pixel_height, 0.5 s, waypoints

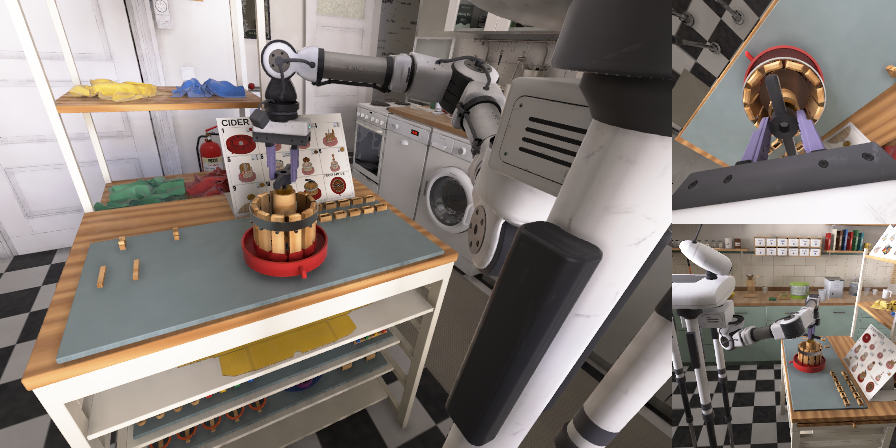R -102 254 659, 0 100 0, -99 0 11, 36. Base. Camera 477, 3 49 87, 100 -5 0

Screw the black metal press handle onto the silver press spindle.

R283174221500525500540 B500500500
